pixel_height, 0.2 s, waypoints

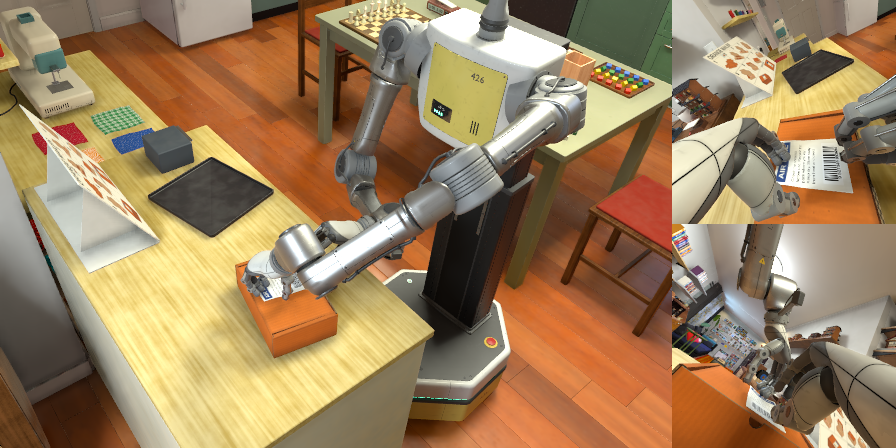R -23 986 954, -72 61 -34, -54 -79 -28, 17, tips 16 34 134, 26 67 136, 7 67 136, -11 43 71. L -101 999 884, 12 99 3, 85 -8 -52, 46, tips 14 -21 134, 25 -82 136, 7 -85 137, -12 -81 131. Camera 1096, 3 67 74, 100 -4 0

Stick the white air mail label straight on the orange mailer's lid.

R315248124500500500509t499495500i500506500m500506500r500500500 L285282103499486497507t500499500i500501500m500487503r500500500
